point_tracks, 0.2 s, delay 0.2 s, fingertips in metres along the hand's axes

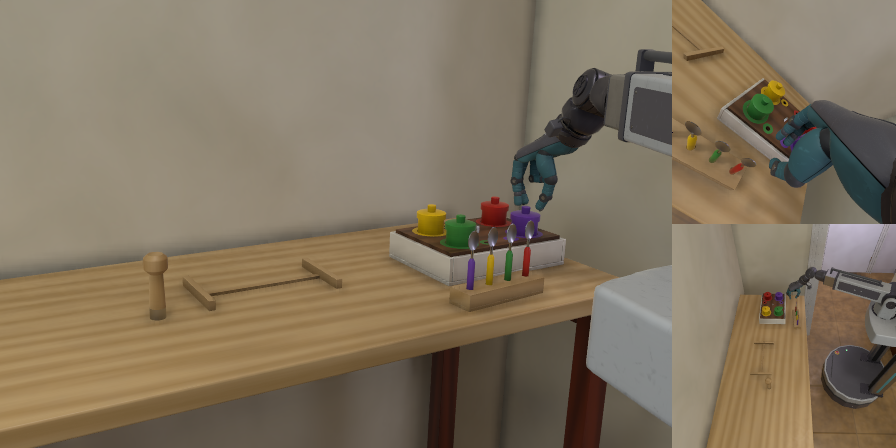R 350 -42 1340, -2 96 27, -54 -24 81, 28, tips 15 26 122, 24 69 123, 7 69 123, -8 32 78, -19 32 70. Base. Camera 464, 2 -97 -26
0: (536.4, 132.9, 1.307)
1: (540.0, 202.3, 1.321)
2: (520.0, 196.5, 1.360)
3 thumb: (0.015, 0.026, 0.122)
4 index: (0.024, 0.069, 0.123)
5 middle: (0.007, 0.069, 0.123)
6 ring: (-0.008, 0.032, 0.078)
7 little: (-0.019, 0.032, 0.070)
base: (0.000, 0.000, 0.000)

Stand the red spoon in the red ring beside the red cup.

0: (537.1, 139.4, 1.276)
1: (541.1, 210.5, 1.289)
2: (520.2, 204.5, 1.327)
6 ring: (-0.009, 0.032, 0.077)
7 little: (-0.018, 0.032, 0.070)
